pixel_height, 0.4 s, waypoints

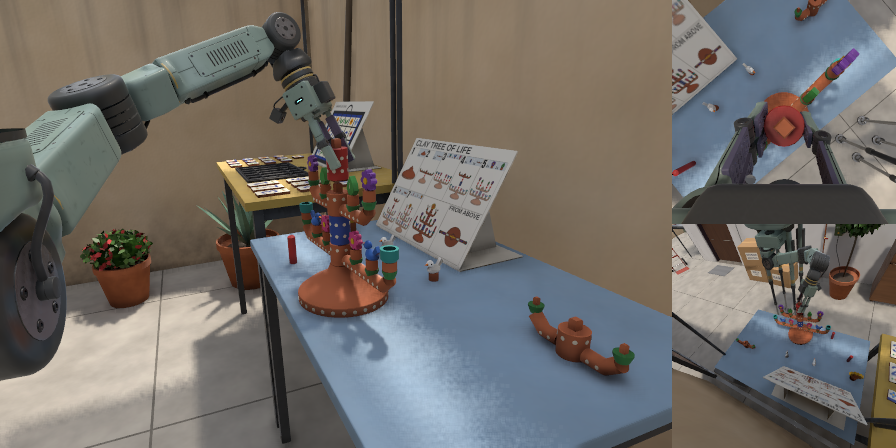R -4 116 822, 41 90 -15, -34 0 -94, 41. Base. Camera 408, -1 29 96, 100 5 0

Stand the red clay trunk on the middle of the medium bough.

R336165276499501501490 B500500500
